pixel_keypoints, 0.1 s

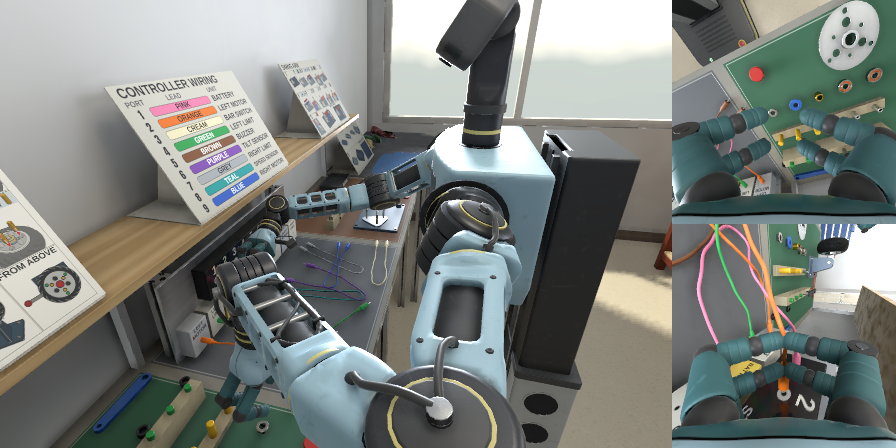R -219 130 922, -24 77 -59, -15 -63 -76, 0, tips 19 -6 108, 19 6 108, -19 7 109, -19 -7 110. L -103 272 566, 3 90 44, -64 36 -68, 26, tips 19 21 109, 19 -21 109, -19 -21 109, -19 21 109. Base. Camera 660, -4 -90 -44

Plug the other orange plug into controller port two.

R427521500412581503408573497t500510492i500487488m500485486r500515486 L422675500420780497444746503t500500500i500500499m500500500r500500500 B500500500
